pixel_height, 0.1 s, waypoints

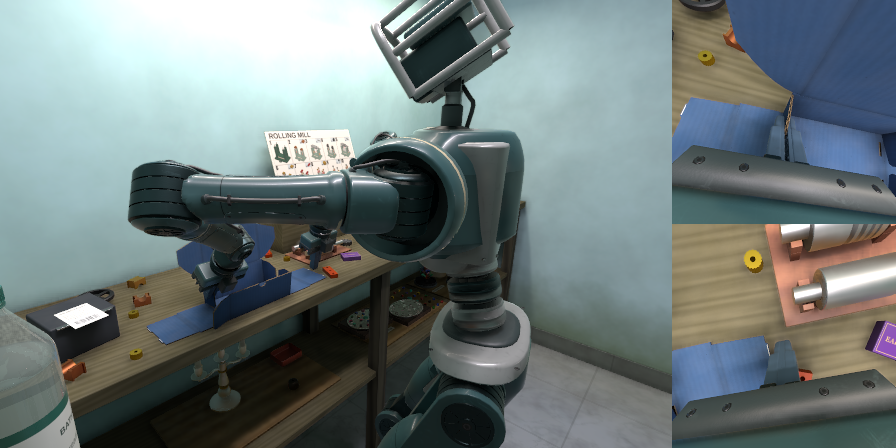R -67 435 1084, -17 95 27, 69 -8 72, 0. L -305 408 832, -47 76 44, 68 0 73, 2. Base. Camera 449, 0 27 96, 100 0 0

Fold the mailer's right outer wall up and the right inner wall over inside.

R309264014499500500501 L209292041499500500498 B500500500
